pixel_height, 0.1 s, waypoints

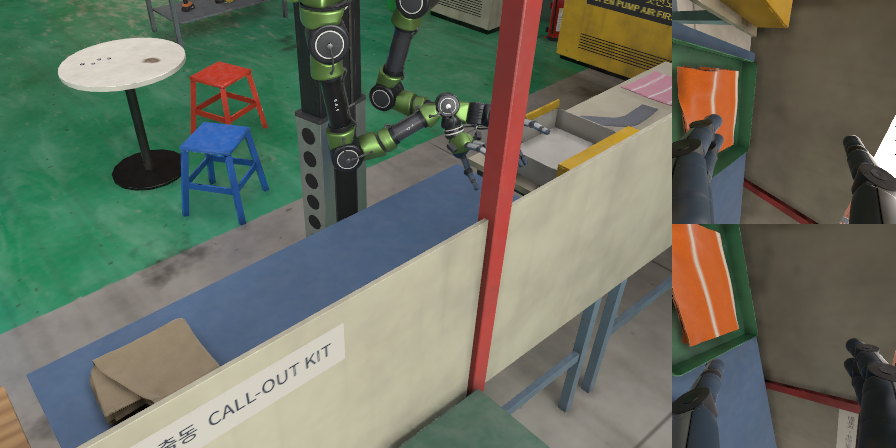R 410 1057 1659, 55 41 -73, 24 -91 -33, 126, tips 0 -75 146, 12 74 146, -12 74 146. L 589 1057 1793, 55 41 -73, 31 -91 -27, 126, tips 0 75 146, 12 -74 146, -12 -75 147. Base. Camera 1367, -2 60 80, 100 4 0

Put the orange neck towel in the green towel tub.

done
